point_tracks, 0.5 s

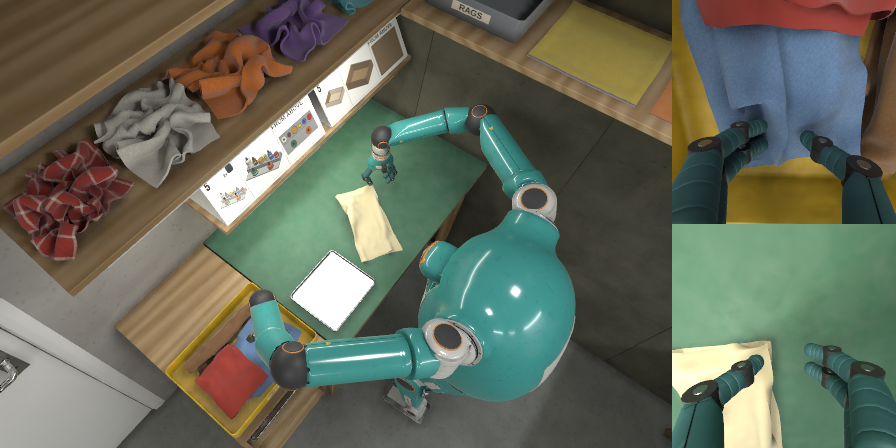R 154 -158 1695, 3 50 87, 96 -27 12, 44, tips 0 -31 146, 12 30 146, -12 30 147. L -192 324 1426, -1 51 86, -78 -54 31, 35, tips 0 26 145, 12 -26 146, -12 -25 147. Base. Camera 1422, 1 -51 -86
0: (379.4, 158.5, 1.591)
1: (369.4, 181.3, 1.691)
2: (386.1, 176.7, 1.699)
3: (0.000, -0.031, 0.146)
4: (0.012, 0.030, 0.146)
5: (-0.012, 0.030, 0.147)
10: (266.9, 316.8, 1.323)
11: (264.8, 324.6, 1.435)
12: (278.1, 335.7, 1.418)
13: (0.000, 0.026, 0.145)
14: (0.012, -0.026, 0.146)
15: (-0.012, -0.025, 0.147)
base: (0.000, 0.000, 0.000)

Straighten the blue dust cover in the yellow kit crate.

3: (0.000, -0.030, 0.145)
4: (0.012, 0.029, 0.146)
5: (-0.012, 0.030, 0.146)
10: (267.2, 317.6, 1.329)
11: (265.0, 325.3, 1.441)
12: (278.3, 336.3, 1.424)
15: (-0.012, -0.025, 0.146)
